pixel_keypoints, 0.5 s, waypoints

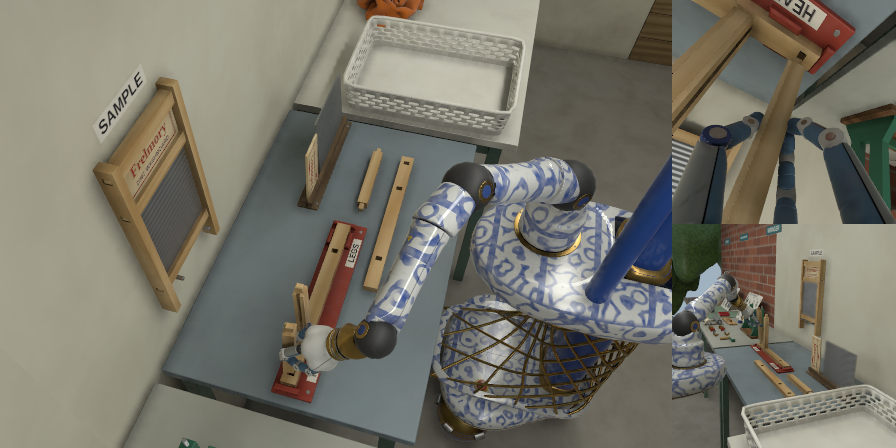R -97 267 1208, -66 27 70, -30 76 -58, 18, tips 0 -33 151, 13 3 148, -1 5 144. Base. Camera 1291, -1 -60 -80

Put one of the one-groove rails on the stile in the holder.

R483683497451685499447699507t500517495i495488495m502489496 B500500500
